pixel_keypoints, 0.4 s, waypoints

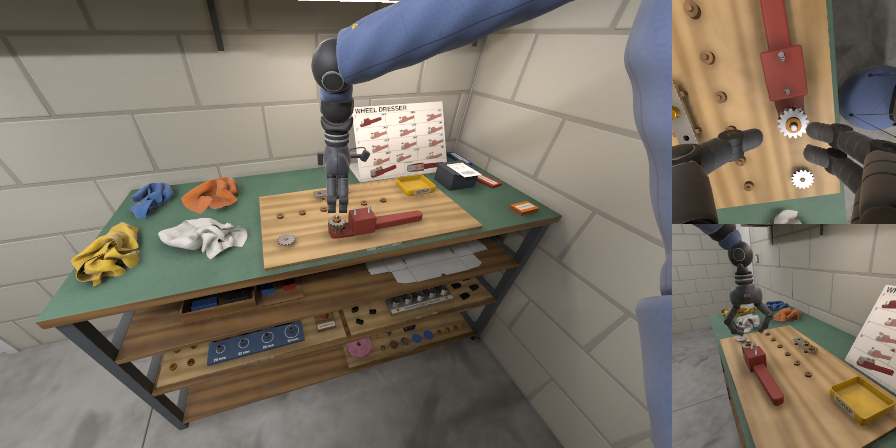R 2 -62 740, 0 79 61, 3 61 -79, 49, tips 0 -37 164, 15 35 162, -15 35 161. Camera 511, 0 -80 -60

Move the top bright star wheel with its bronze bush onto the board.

R501420496497468491503485502t500500497i500500499m500500499
